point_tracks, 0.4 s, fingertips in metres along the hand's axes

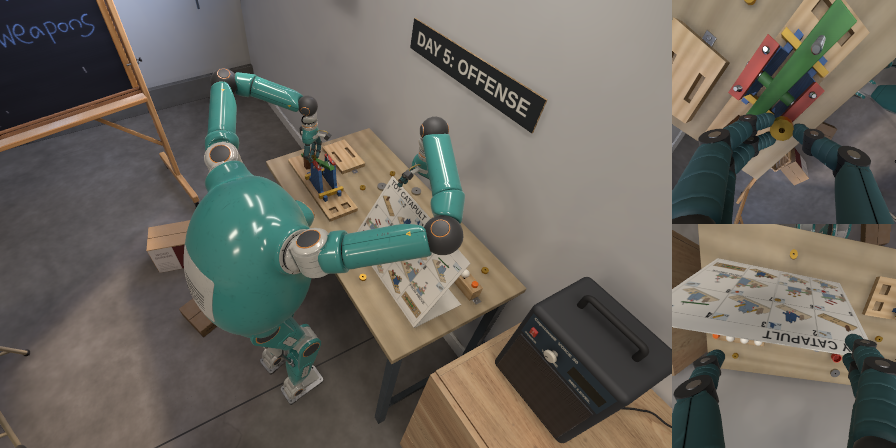R 259 -92 1235, 0 66 75, -64 -58 51, 126, tips 0 -75 146, 12 74 147, -12 74 147. L -94 -270 1609, 3 64 76, -39 71 -58, 17, tips 0 17 145, 12 -18 146, -12 -16 146. Base. Camera 1204, -1 -66 -75
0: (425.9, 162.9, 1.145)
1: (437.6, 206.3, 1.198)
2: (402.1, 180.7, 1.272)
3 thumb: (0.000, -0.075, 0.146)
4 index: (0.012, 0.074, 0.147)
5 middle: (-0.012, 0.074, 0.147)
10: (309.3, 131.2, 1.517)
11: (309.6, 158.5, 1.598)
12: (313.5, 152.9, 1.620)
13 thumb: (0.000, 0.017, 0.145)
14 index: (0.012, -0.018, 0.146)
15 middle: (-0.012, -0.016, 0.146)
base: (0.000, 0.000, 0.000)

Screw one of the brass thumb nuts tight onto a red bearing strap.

0: (425.9, 163.0, 1.145)
1: (437.6, 206.4, 1.198)
2: (402.1, 180.8, 1.272)
10: (308.4, 130.6, 1.520)
11: (308.6, 156.0, 1.609)
12: (314.0, 155.0, 1.612)
13 thumb: (0.000, 0.009, 0.142)
14 index: (0.012, -0.009, 0.143)
15 middle: (-0.012, -0.011, 0.145)
